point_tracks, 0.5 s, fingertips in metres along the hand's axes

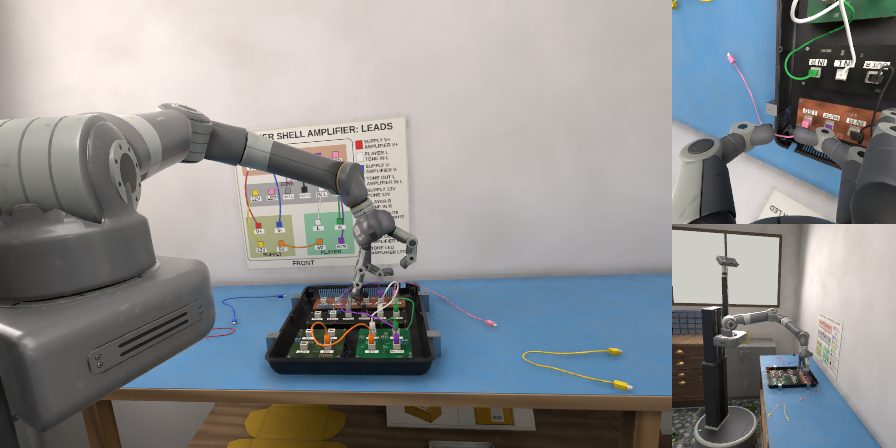R 164 122 973, 51 85 11, -85 48 22, 22, tips 0 -24 158, 30 123 159, 0 22 160, -30 126 156. Base. Camera 437, -8 -98 -19
0: (374.7, 230.4, 0.960)
1: (404.5, 265.6, 0.968)
2: (390.2, 272.9, 0.978)
3 thumb: (0.000, -0.024, 0.158)
4 index: (0.030, 0.123, 0.159)
5 middle: (0.000, 0.022, 0.160)
6 ring: (-0.030, 0.126, 0.156)
base: (0.000, 0.000, 0.000)

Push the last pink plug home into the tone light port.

0: (380.7, 216.4, 0.937)
1: (414.7, 248.6, 0.949)
2: (401.8, 258.5, 0.949)
4 index: (0.030, 0.126, 0.156)
5 middle: (0.000, 0.021, 0.159)
6 ring: (-0.030, 0.125, 0.156)
